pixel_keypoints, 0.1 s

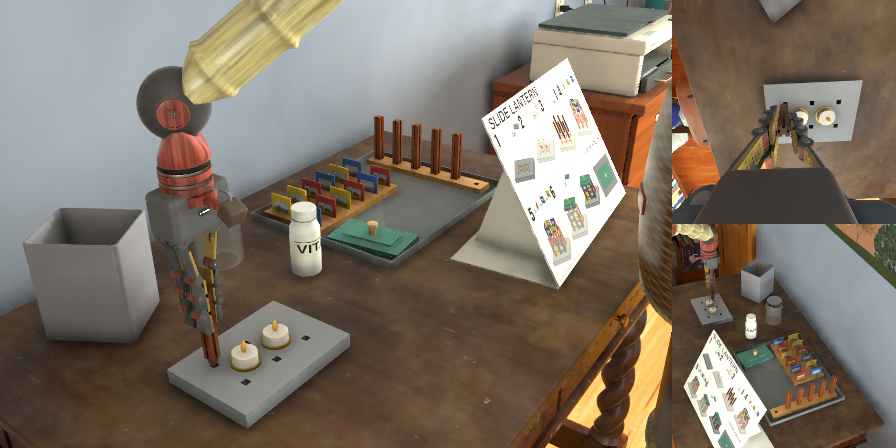R -169 112 926, 4 89 45, 62 -38 68, 15. Base. Camera 629, -3 -89 -45

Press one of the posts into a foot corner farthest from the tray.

R357507502364635507375623496 B500500500
